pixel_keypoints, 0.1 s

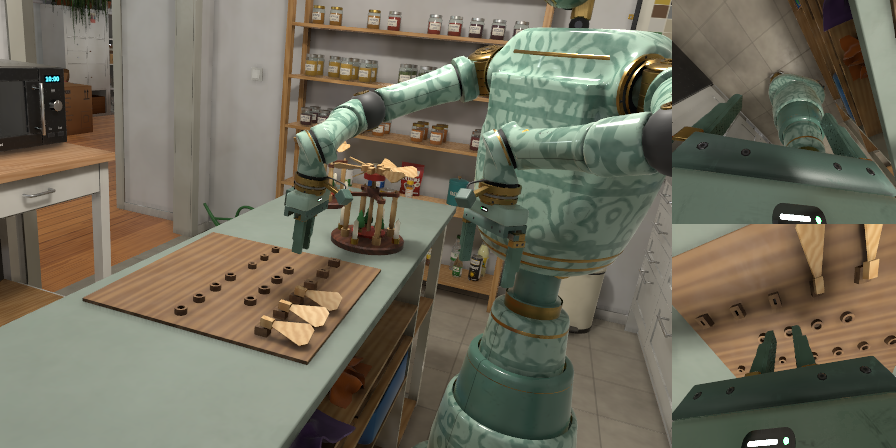R -72 43 1159, -17 93 34, -39 26 -89, 23. L 262 75 982, -9 95 31, -39 -31 87, 110. Base. Camera 504, 10 -95 -30

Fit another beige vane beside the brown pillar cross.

R475473465470551466461562465 L659464500 B500500500
